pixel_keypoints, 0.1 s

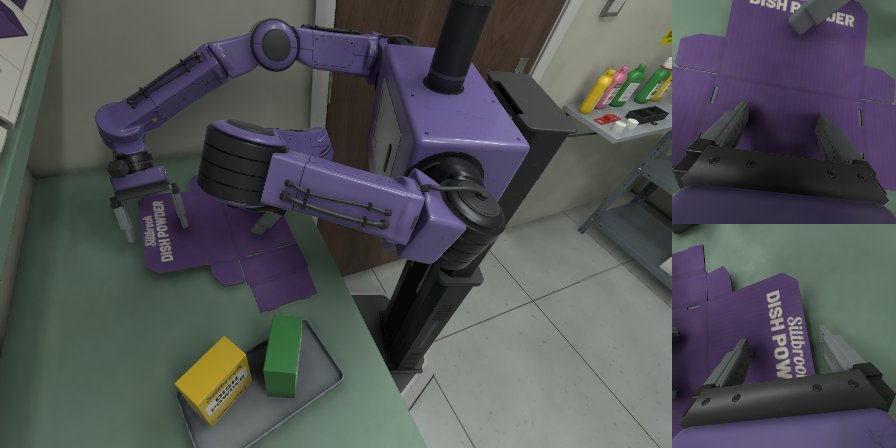R -372 10 730, 21 95 24, -91 28 -31, 94. L -192 -25 807, -69 65 32, -40 -70 59, 94. Base. Camera 616, 10 -67 -74

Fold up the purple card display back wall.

R307421504353493504297516504 L448431504409461504423512504 B500500500
